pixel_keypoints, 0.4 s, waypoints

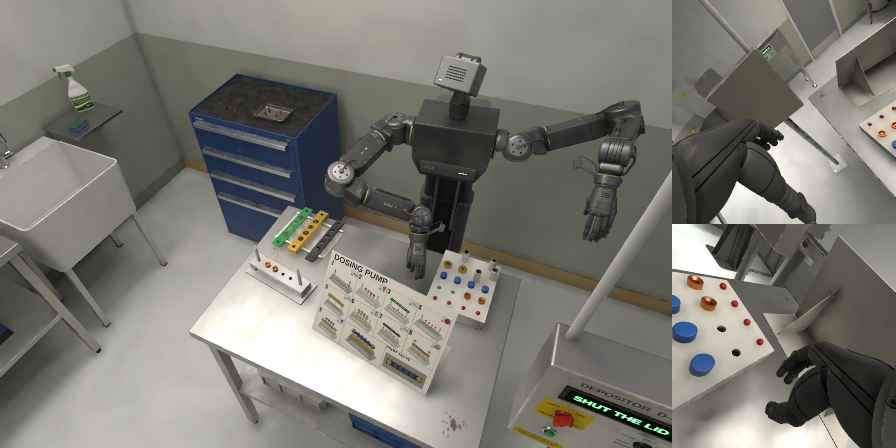R 285 162 1489, 4 68 73, -13 73 -67, 32, tips 12 17 104, 20 62 105, 5 61 105, -9 34 55, -18 33 50. L 688 1 1189, 5 69 72, 34 -69 64, 81, tips 13 10 103, 18 -89 104, 3 -90 105, -11 -90 102, -24 -88 86. Base. Camera 2197, -5 -69 -72

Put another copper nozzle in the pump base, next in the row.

R636563459628587462630606460t500499500i500500500m500500500r500500500l500500500 L765451500 B500500500
